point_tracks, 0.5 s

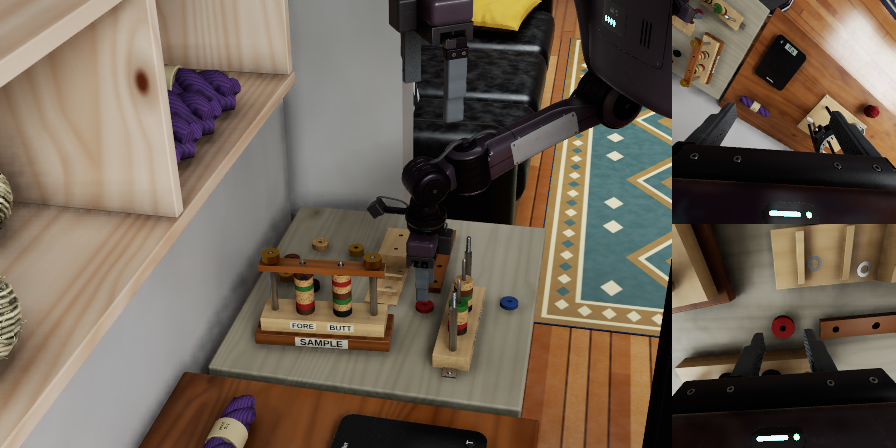R 156 108 1716, 4 86 51, 25 -50 83, 46. L 107 -150 1096, 4 86 50, 30 47 -83, 110. Base. Camera 1014, -4 -86 -50
0: (424.7, 225.9, 1.655)
1: (420.8, 295.1, 1.689)
2: (427.3, 274.2, 1.744)
10: (431.7, -16.4, 1.036)
11: (454.0, 110.9, 1.042)
12: (409.3, 69.4, 1.150)
base: (0.000, 0.000, 0.000)

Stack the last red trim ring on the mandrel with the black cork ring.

0: (423.5, 233.7, 1.663)
1: (420.0, 302.6, 1.696)
2: (426.5, 281.8, 1.751)
10: (431.5, -16.2, 1.036)
11: (453.8, 111.1, 1.042)
12: (409.1, 69.6, 1.150)
